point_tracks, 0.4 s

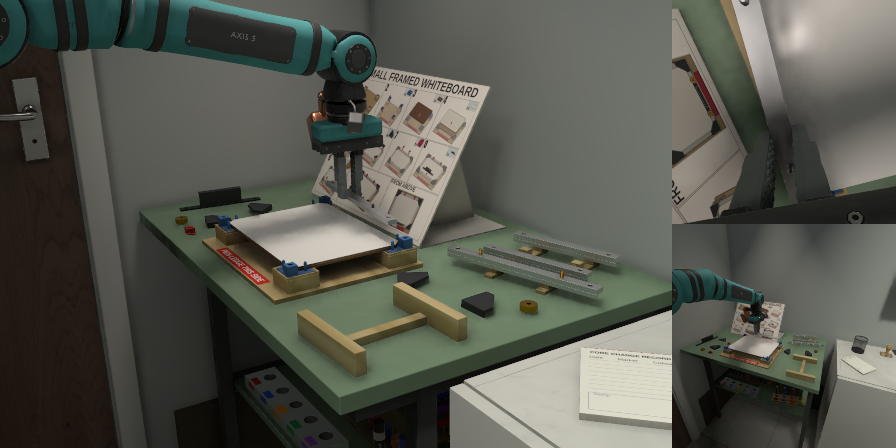R 23 -57 1353, 4 95 31, -92 16 -35, 14. Base. Camera 1258, -5 -95 -32
0: (345.5, 119.4, 1.315)
1: (357.5, 187.8, 1.359)
2: (338.9, 190.7, 1.347)
base: (0.000, 0.000, 0.000)

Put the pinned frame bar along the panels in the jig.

0: (345.8, 124.3, 1.319)
1: (353.6, 192.8, 1.361)
2: (343.3, 194.8, 1.352)
